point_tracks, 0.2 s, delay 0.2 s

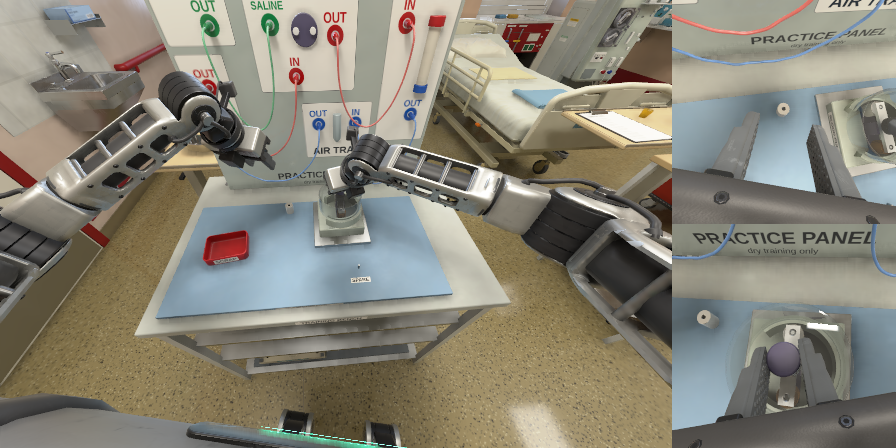R 11 -95 593, -22 10 97, 93 -28 24, 26. L -177 -145 527, 15 14 98, 97 20 -17, 44. Base. Head 6 48. Camera 535, 0 -66 -75
0: (352.9, 172.7, 0.476)
1: (331.1, 189.2, 0.587)
2: (347.4, 184.9, 0.598)
10: (228.1, 134.5, 0.410)
11: (271.9, 163.4, 0.522)
12: (247.3, 159.4, 0.533)
base: (0.000, 0.000, 0.000)
head: (0.107, 0.845)

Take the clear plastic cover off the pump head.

0: (353.8, 162.2, 0.457)
1: (332.9, 180.9, 0.569)
2: (346.1, 177.6, 0.578)
